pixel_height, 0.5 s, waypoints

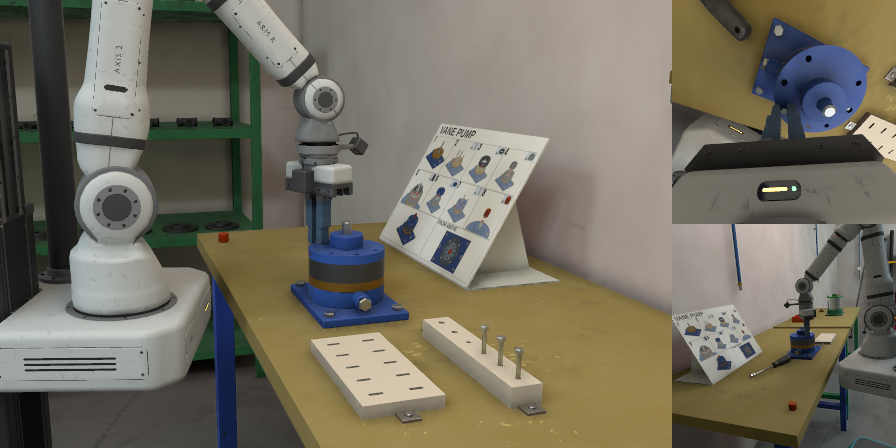R -28 256 1140, 0 100 0, 71 0 -70, 9. Base. Camera 368, 0 20 98, 100 0 0

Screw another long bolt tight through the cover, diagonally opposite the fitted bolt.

R318234113500494500510
